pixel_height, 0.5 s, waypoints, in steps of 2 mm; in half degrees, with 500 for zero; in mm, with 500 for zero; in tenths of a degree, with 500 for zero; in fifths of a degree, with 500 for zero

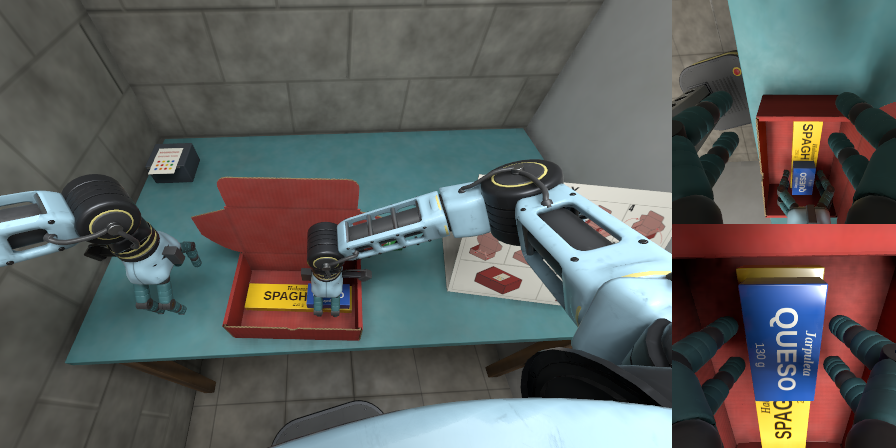R -18 669 276, 0 100 0, -3 0 -100, 67, tips 19 -42 131, 19 41 131, -19 41 131, -19 -41 131. L -290 509 232, 0 100 0, 2 0 100, 76, tips 19 46 131, 19 -46 131, -19 -46 131, -19 46 131. Base. Head -15 54. Camera 1510, 0 81 59, 100 0 0

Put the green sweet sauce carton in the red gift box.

R331276483500500500501t500500500i500500500m500500500r500499500 L178283501500500500501t500500500i500500500m500500500r500501500 B500500500 E501500
